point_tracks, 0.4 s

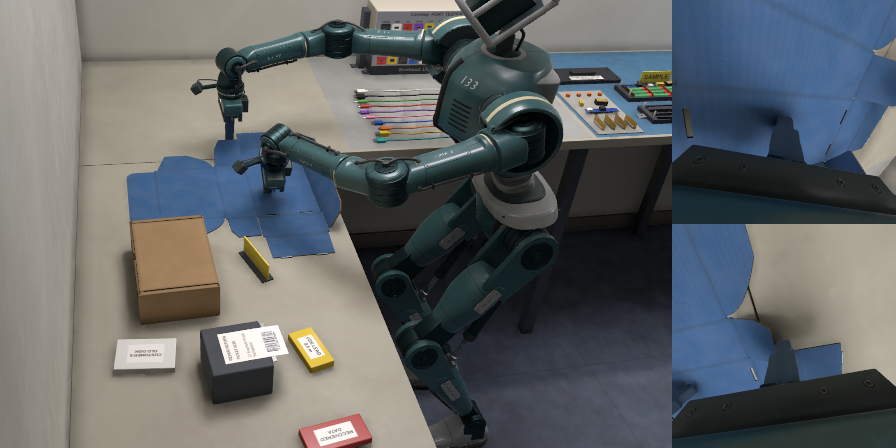R -279 -228 2093, -10 81 58, -24 -58 77, 0. L -168 -88 1968, -18 47 86, -16 -88 45, 0. Base. Camera 1105, 8 -81 -58
0: (229.3, 94.2, 2.023)
1: (229.0, 137.6, 2.085)
2: (227.9, 133.7, 2.100)
10: (272.3, 160.8, 1.864)
11: (266.2, 183.6, 1.972)
12: (267.2, 190.6, 1.963)
base: (0.000, 0.000, 0.000)

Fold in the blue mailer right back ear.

0: (231.4, 97.0, 1.966)
1: (231.3, 141.6, 2.028)
2: (230.2, 137.6, 2.043)
10: (271.7, 169.4, 1.880)
11: (266.3, 192.4, 1.988)
12: (267.3, 199.3, 1.978)
